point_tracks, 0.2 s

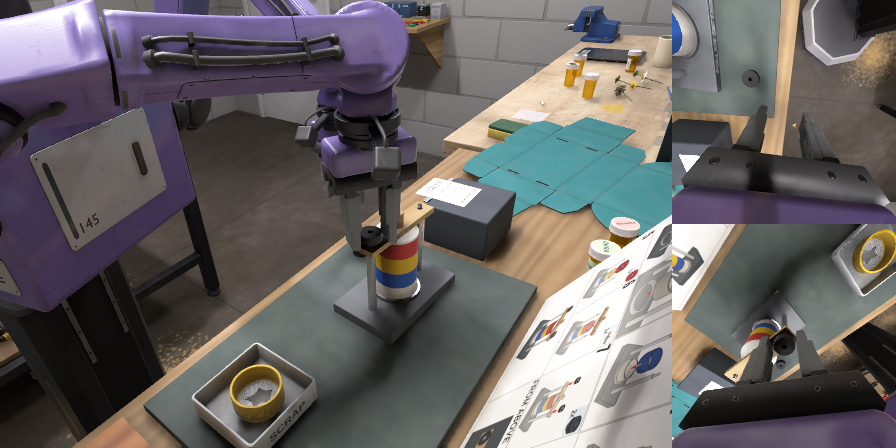R 42 10 548, 7 84 54, -95 22 -23, 35. L 14 -52 758, 6 84 53, -72 -33 61, 46. Base. Camera 457, -6 -84 -54
0: (367.1, 138.6, 0.484)
1: (390.8, 226.4, 0.554)
2: (348.6, 236.6, 0.542)
10: (339.4, 123.7, 0.694)
11: (329.3, 186.7, 0.778)
12: (357.9, 198.2, 0.738)
base: (0.000, 0.000, 0.000)

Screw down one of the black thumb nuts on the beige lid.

0: (367.5, 138.6, 0.483)
1: (381.3, 220.8, 0.567)
2: (357.7, 242.9, 0.530)
10: (339.5, 123.6, 0.694)
11: (329.4, 186.6, 0.778)
12: (358.0, 198.1, 0.738)
